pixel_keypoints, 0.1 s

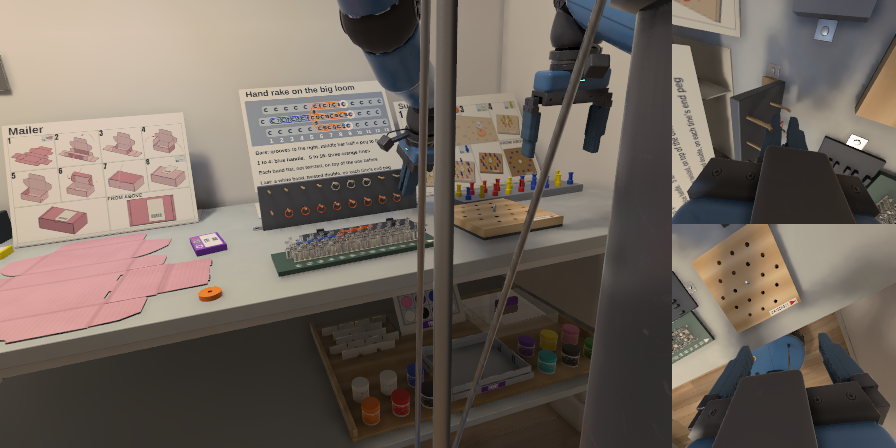R 380 -131 638, 9 91 42, 100 -7 -4, 94. L 169 -86 901, -9 77 64, 25 64 -73, 12. Base. Camera 250, -8 -96 -28

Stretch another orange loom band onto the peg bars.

R733271500 L578382511571456507565441513 B500500500
